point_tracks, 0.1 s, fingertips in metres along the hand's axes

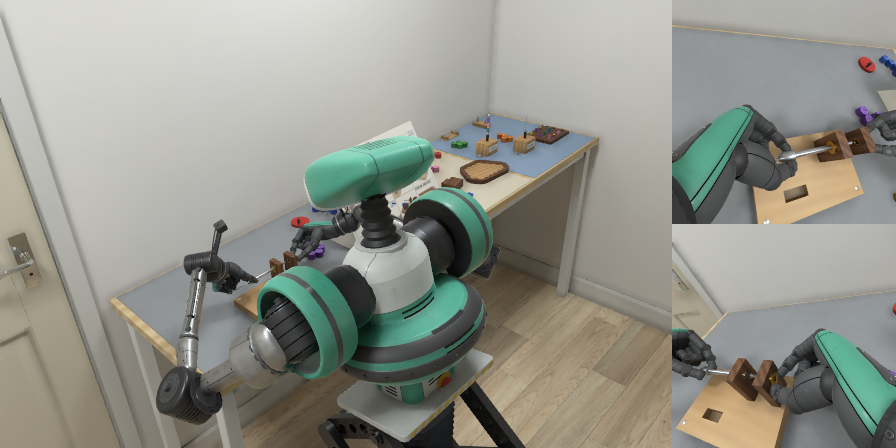R -109 87 1667, -55 82 -18, -69 -32 65, 3, tips 15 34 124, 16 60 125, 6 43 75, -10 40 66, -22 39 59. L -226 148 1576, 75 35 56, 61 -3 -79, 3, tips 16 -34 124, 16 -59 125, 7 -45 63, -10 -43 56, -22 -42 51. Base. Camera 1773, -6 -87 -50
0: (319.8, 219.1, 1.689)
1: (298.6, 255.5, 1.659)
2: (293.3, 252.6, 1.675)
3 thumb: (0.015, 0.034, 0.124)
4 index: (0.016, 0.060, 0.125)
5 middle: (0.006, 0.043, 0.075)
6 ring: (-0.010, 0.040, 0.066)
7 little: (-0.022, 0.039, 0.059)
10: (210.2, 264.8, 1.508)
11: (251.7, 279.1, 1.566)
12: (247.3, 278.7, 1.585)
13 thumb: (0.016, -0.034, 0.124)
14 index: (0.016, -0.059, 0.125)
15 middle: (0.007, -0.045, 0.063)
16 ring: (-0.010, -0.043, 0.056)
17 little: (-0.022, -0.042, 0.051)
base: (0.000, 0.000, 0.000)

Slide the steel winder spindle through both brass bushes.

0: (319.8, 219.1, 1.688)
1: (298.7, 255.5, 1.659)
2: (293.3, 252.6, 1.674)
4 index: (0.016, 0.061, 0.125)
5 middle: (0.006, 0.043, 0.074)
6 ring: (-0.010, 0.040, 0.065)
7 little: (-0.021, 0.039, 0.058)
10: (211.1, 264.2, 1.509)
11: (252.2, 278.5, 1.569)
12: (248.5, 278.2, 1.584)
13 thumb: (0.017, -0.049, 0.119)
14 index: (0.019, -0.044, 0.120)
16 ring: (-0.010, -0.042, 0.056)
